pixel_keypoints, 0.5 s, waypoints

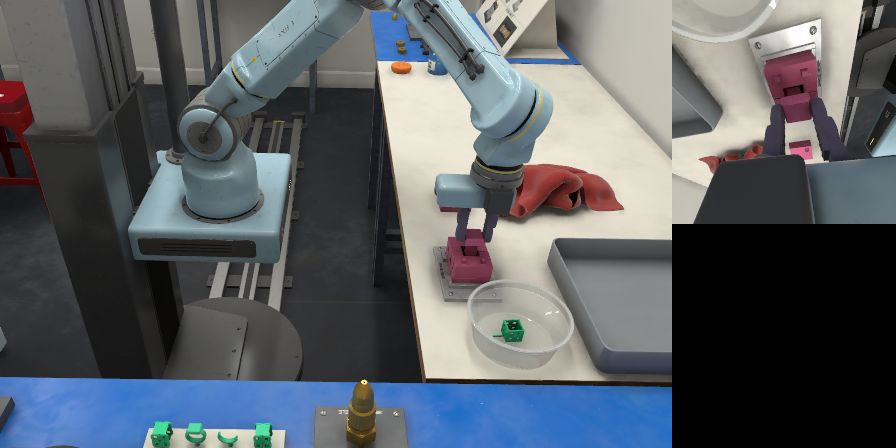R 214 13 860, -4 82 57, -100 -4 -1, 27. Camera 583, 2 -82 -58

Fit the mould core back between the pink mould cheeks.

R659415510658523509629521509
